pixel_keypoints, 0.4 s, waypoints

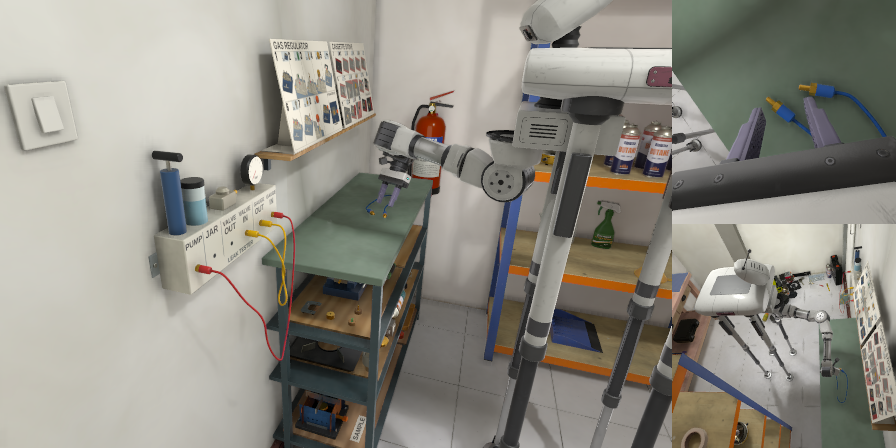R 186 -84 1621, -36 93 0, -71 -28 65, 45. Base. Camera 1392, 1 -93 -38

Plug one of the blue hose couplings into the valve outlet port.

R559438507555486507541478506 B500500500
